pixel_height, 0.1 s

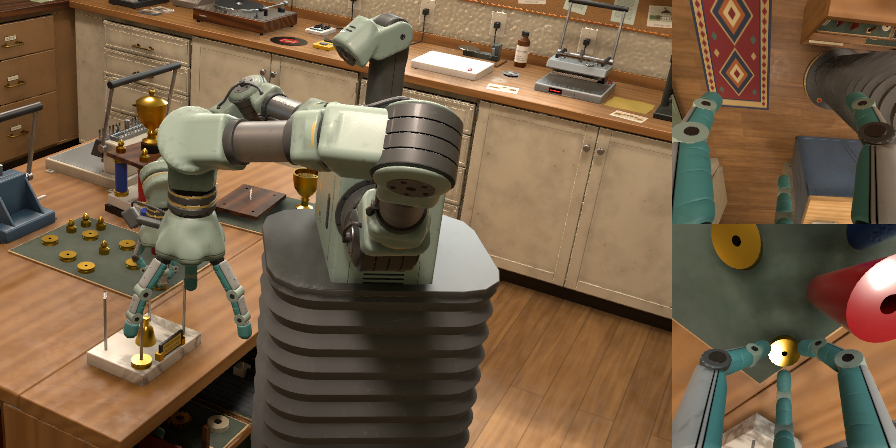R -318 985 1794, 0 100 0, 99 0 -16, 37, tips 0 -26 147, 23 13 147, -23 13 147. L -139 603 1010, 0 100 0, -12 0 99, 142, tips 0 82 147, 71 -41 147, -71 -41 147. Base. Camera 1019, 4 41 91, 100 -9 0

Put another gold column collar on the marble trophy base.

R159281021500500500498t500502500i498499500m501499500 L188311416 B500500500
